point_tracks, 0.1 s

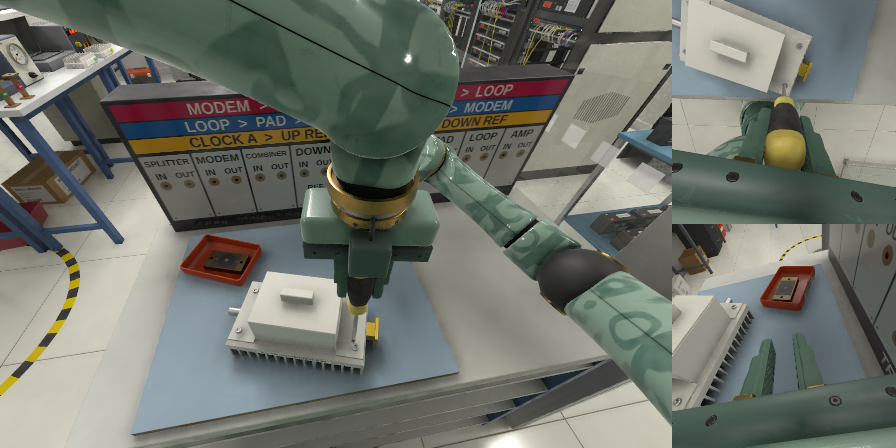R -5 -22 546, -86 47 18, -22 -68 70, 20. L 27 70 311, 0 72 69, 100 2 -2, 29. Base. Head -7 44. Camera 493, 0 -72 -70
0: (386.4, 182.4, 0.524)
1: (334.9, 218.8, 0.532)
2: (330.7, 205.7, 0.561)
10: (368.0, 203.2, 0.228)
11: (380.1, 284.7, 0.311)
12: (337.4, 283.5, 0.311)
base: (0.000, 0.000, 0.000)
head: (-0.124, 0.770)

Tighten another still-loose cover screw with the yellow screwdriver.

0: (386.5, 182.4, 0.524)
1: (335.0, 218.7, 0.532)
2: (330.7, 205.7, 0.561)
10: (367.7, 202.1, 0.228)
11: (366.4, 280.4, 0.314)
12: (350.9, 286.4, 0.308)
